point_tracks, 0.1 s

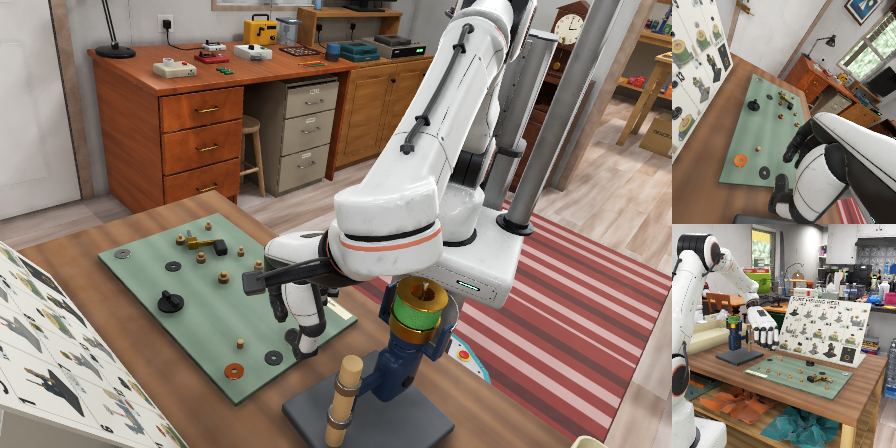R -65 145 621, -14 83 53, -41 -54 74, 11, tips 24 43 153, 25 88 155, 9 62 103, -14 57 92, -30 56 83. Base. Camera 520, 15 -83 -53
0: (295.3, 259.8, 0.558)
1: (290.8, 338.5, 0.610)
2: (283.2, 322.3, 0.633)
3: (0.024, 0.043, 0.153)
4: (0.025, 0.088, 0.155)
5: (0.009, 0.062, 0.103)
6: (-0.014, 0.057, 0.092)
7: (-0.030, 0.056, 0.083)
base: (0.000, 0.000, 0.000)

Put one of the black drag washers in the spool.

0: (295.2, 259.7, 0.557)
1: (291.2, 339.5, 0.609)
2: (282.7, 321.4, 0.634)
3: (0.024, 0.041, 0.154)
4: (0.024, 0.092, 0.156)
5: (0.009, 0.062, 0.105)
6: (-0.014, 0.057, 0.094)
7: (-0.029, 0.055, 0.085)
